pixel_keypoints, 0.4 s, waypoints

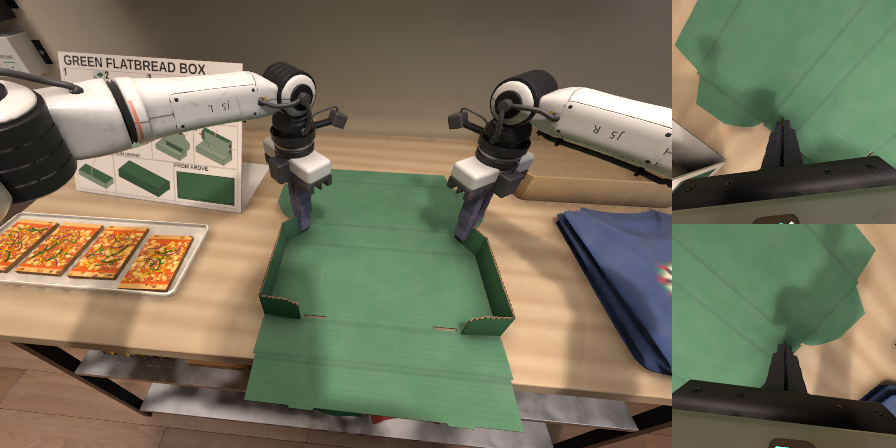R 249 14 583, 0 70 71, 89 -32 32, 2. L -67 -5 602, 0 71 71, 67 53 -52, 2. Base. Head 5 45. Camera 456, 0 -71 -71

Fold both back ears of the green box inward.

R641449468619527468619518475 L467436461471514467471505467 B500500500
